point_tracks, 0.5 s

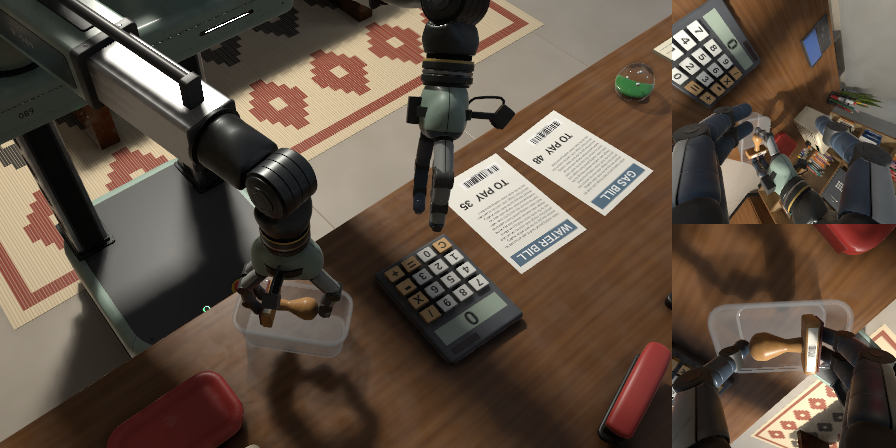R -62 109 909, -1 62 78, -99 -14 9, 73, tips 0 -47 146, 12 43 146, -12 43 147. L 117 -18 805, -7 97 23, -2 23 -97, 70, tips 0 44 146, 12 -43 146, -12 -43 147. Camera 859, -1 -61 -79
0: (285.8, 250.7, 0.815)
1: (323.2, 307.6, 0.904)
2: (256.7, 297.7, 0.913)
3: (0.000, -0.047, 0.146)
4: (0.012, 0.043, 0.146)
5: (-0.012, 0.043, 0.147)
10: (442.5, 108.2, 0.778)
11: (436.5, 216.2, 0.762)
12: (427.5, 200.9, 0.849)
13: (0.000, 0.044, 0.146)
14: (0.012, -0.043, 0.146)
15: (-0.012, -0.043, 0.147)

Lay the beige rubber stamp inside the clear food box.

0: (288.6, 271.3, 0.851)
1: (318.7, 323.7, 0.941)
2: (265.0, 315.6, 0.948)
3: (0.000, -0.032, 0.145)
4: (0.012, 0.032, 0.146)
5: (-0.012, 0.032, 0.146)
14: (0.012, -0.043, 0.147)
